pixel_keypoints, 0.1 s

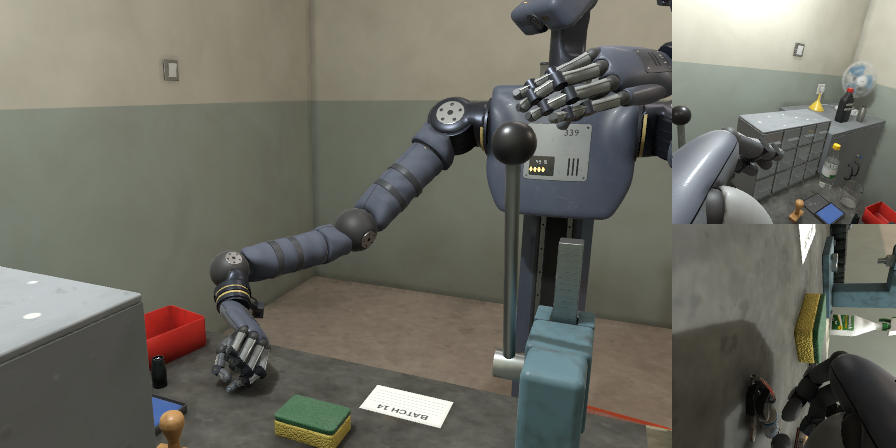R -172 260 897, -36 81 -46, 85 7 -53, 4, tips 18 33 106, 18 61 108, 6 44 73, -10 41 65, -21 39 59. L 257 -140 681, -68 46 57, 69 13 71, 96, tips 15 12 123, 21 -106 124, 4 -106 125, -13 -107 122, -28 -104 102. Camera 473, -1 -97 -23

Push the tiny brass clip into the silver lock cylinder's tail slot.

R420636499383732498392736501t500500500i500500500m500500502r500499501l500500500 L805234500
